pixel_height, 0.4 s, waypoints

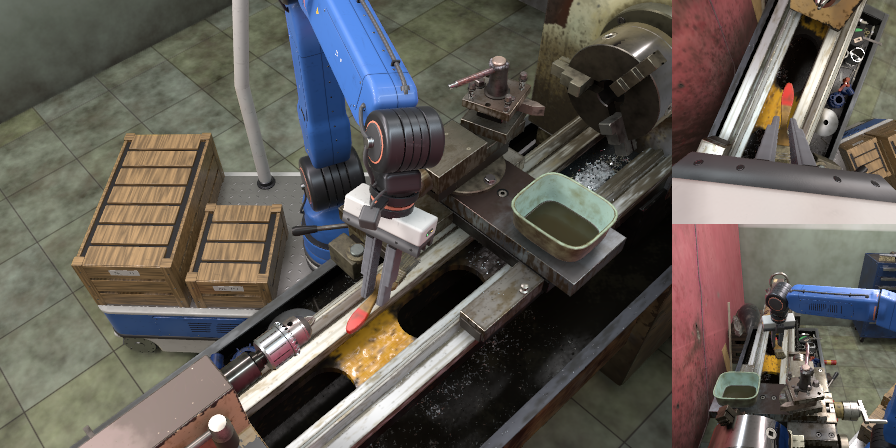R -19 877 590, -19 95 -24, -81 -1 58, 18. Camera 1187, -7 76 64, 100 9 0

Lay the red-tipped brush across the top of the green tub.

R440233386500448499482
